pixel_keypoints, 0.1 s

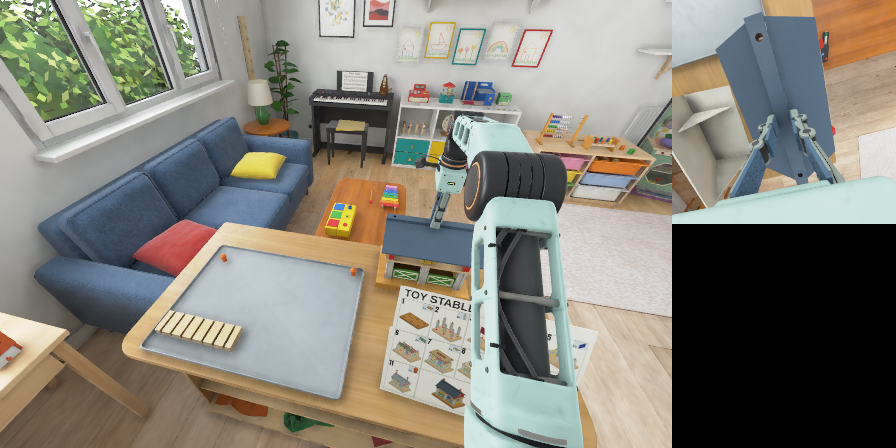R 302 -17 811, 0 76 65, 23 -63 74, 23. Base. Camera 810, 0 -77 -63

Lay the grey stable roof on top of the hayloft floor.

R608441539598494542598484532 B500500500
